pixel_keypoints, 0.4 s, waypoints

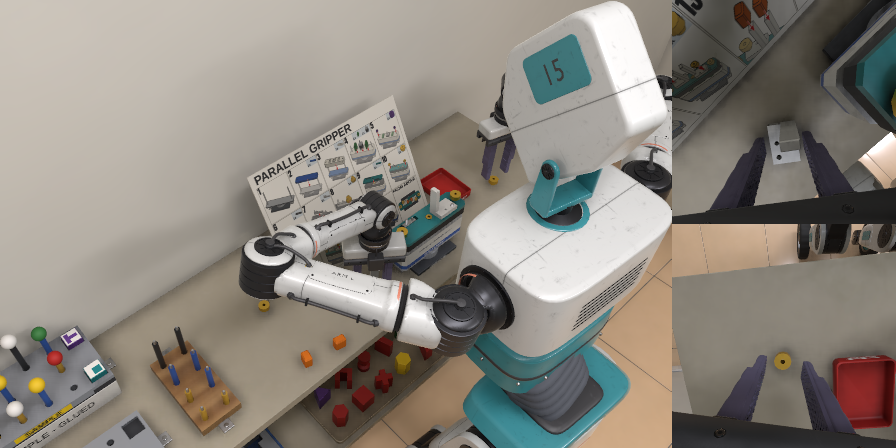R 406 -137 1706, 0 68 74, -89 33 -30, 46. L 78 146 1497, 0 67 74, 100 -7 6, 49. Base. Camera 2070, 0 -67 -74

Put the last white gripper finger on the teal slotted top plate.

R666364500668412500646424500 L536544498538594498530595499 B500500500
